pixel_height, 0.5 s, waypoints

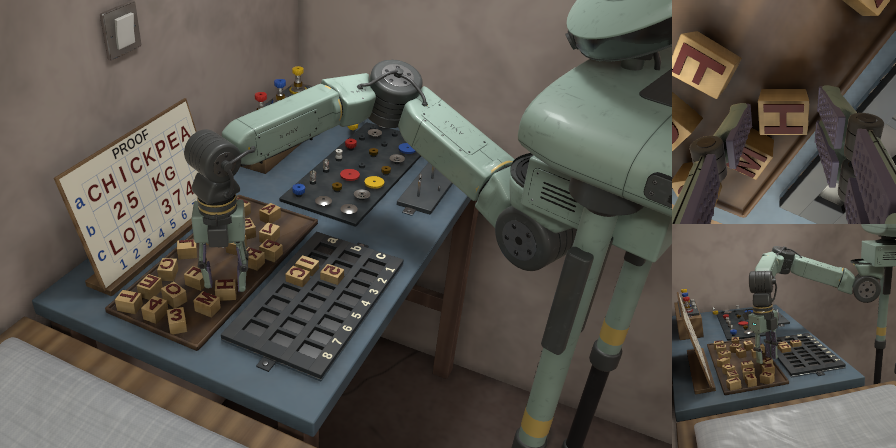R -183 804 965, 1 100 -1, 100 0 8, 46. Base. Camera 852, 1 58 82, 100 -2 0

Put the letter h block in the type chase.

R224281037 B500500500
